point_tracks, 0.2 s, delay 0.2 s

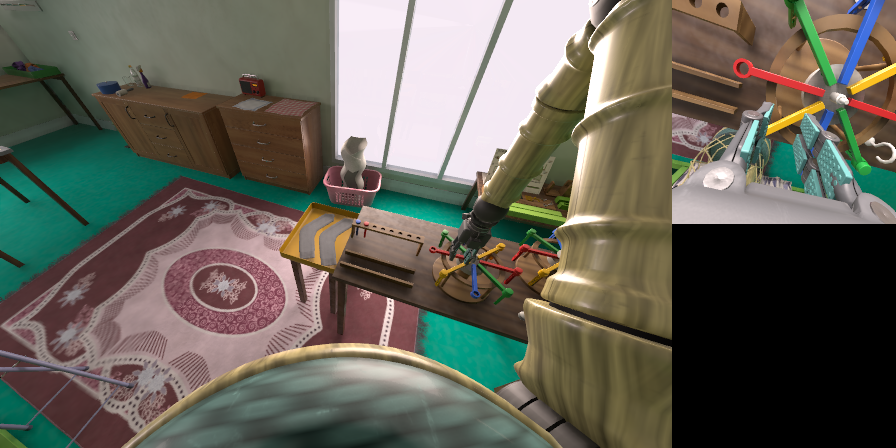R 452 112 824, 1 69 72, 94 24 -24, 38. Base. Head -8 46. Camera 871, 0 -69 -72
0: (473.2, 231.8, 0.738)
1: (450.6, 251.5, 0.832)
2: (467.7, 255.8, 0.817)
base: (0.000, 0.000, 0.000)
head: (-0.138, 0.804)

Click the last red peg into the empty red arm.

0: (439.1, 216.8, 0.787)
1: (422.1, 234.7, 0.888)
2: (435.7, 243.1, 0.859)
head: (-0.135, 0.805)
